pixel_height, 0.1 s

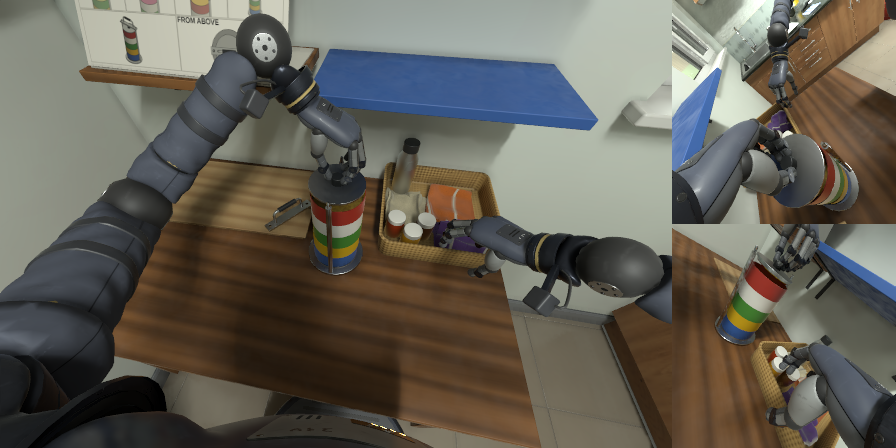R 247 449 270, -14 97 20, -54 -24 80, 59, tips 15 10 125, 24 84 126, 7 84 126, -10 40 66, -21 39 60. L 1 329 373, -1 100 -1, -98 -1 20, 15, tips 16 -32 124, 22 -63 125, 4 -62 125, -13 -57 122, -27 -59 109. Base. Head 8 52. Camera 597, 0 79 62, 100 0 0

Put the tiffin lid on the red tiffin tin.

Rt500500500i500500500m500500500r500500500l500500499 L336174267500500500485t501483494i499511497m500507497r500500500l500500500 B500500500 E501500
